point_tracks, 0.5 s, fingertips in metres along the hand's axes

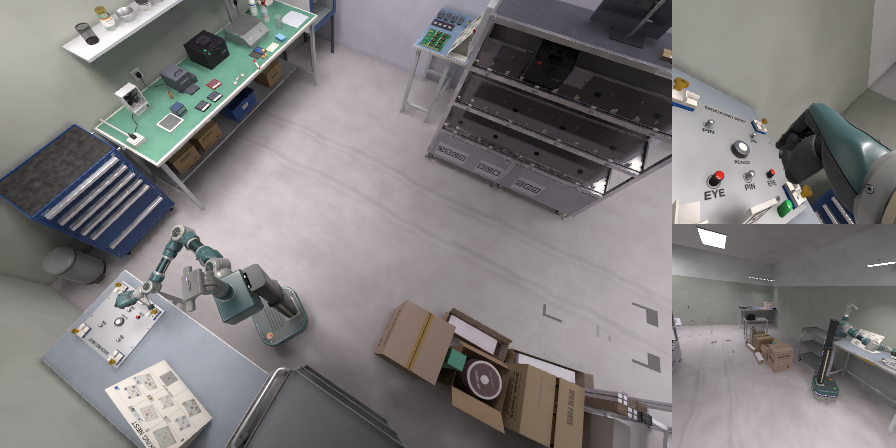R -1181 463 1529, -61 51 61, -67 8 -74, 0, tips 21 44 81, 17 47 124, 6 44 75, -10 40 67, -22 39 59. Base. Camera 2585, 1 -42 -91
0: (125.7, 298.8, 1.456)
1: (124.7, 305.8, 1.536)
2: (120.3, 306.9, 1.522)
3 thumb: (0.021, 0.044, 0.081)
4 index: (0.017, 0.047, 0.124)
5 middle: (0.006, 0.044, 0.075)
6 ring: (-0.010, 0.040, 0.067)
7 little: (-0.022, 0.039, 0.059)
base: (0.000, 0.000, 0.000)

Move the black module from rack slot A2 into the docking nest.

0: (132.8, 319.7, 1.393)
1: (122.8, 326.9, 1.446)
2: (119.4, 329.6, 1.428)
4 index: (0.017, 0.048, 0.124)
5 middle: (0.006, 0.044, 0.074)
6 ring: (-0.010, 0.040, 0.066)
7 little: (-0.023, 0.038, 0.060)
